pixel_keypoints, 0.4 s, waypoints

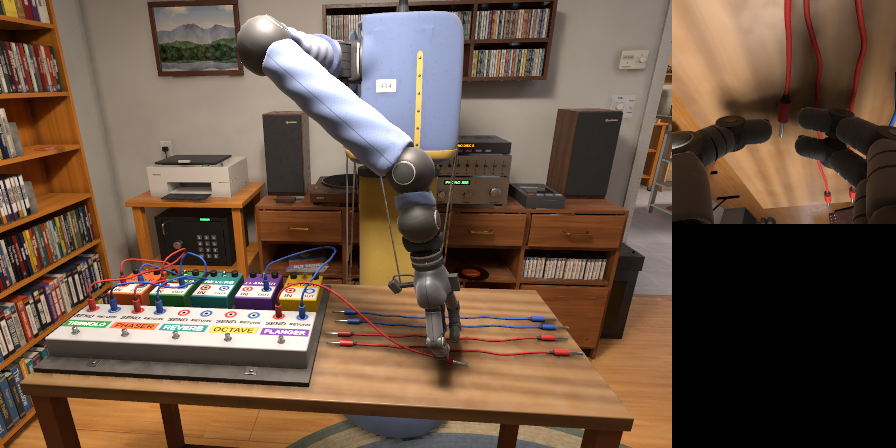R 220 244 811, 26 94 22, 37 -31 87, 22, tips 0 -23 159, 15 22 160, -15 22 160. Base. Camera 537, -1 -95 -33

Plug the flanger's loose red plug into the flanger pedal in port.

R597610507606701503610681508t500500500i500500500m500500500 B500500500
